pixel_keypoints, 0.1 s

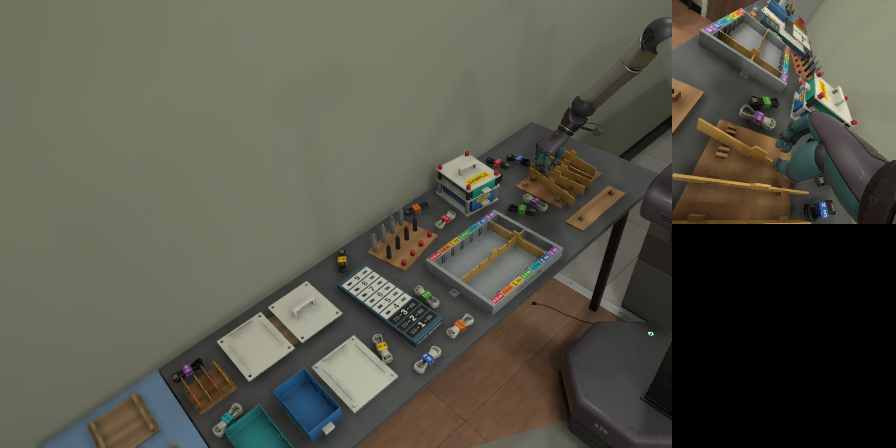R 744 -193 1902, 6 76 65, -91 31 -28, 14, tips 15 33 125, 23 61 125, 6 62 125, -10 40 66, -21 39 60. Base. Camera 1298, -12 -74 -66

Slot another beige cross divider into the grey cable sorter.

R715382509713423510703429508t500500500i500500501m500500500r500500500l501500499 B500500500
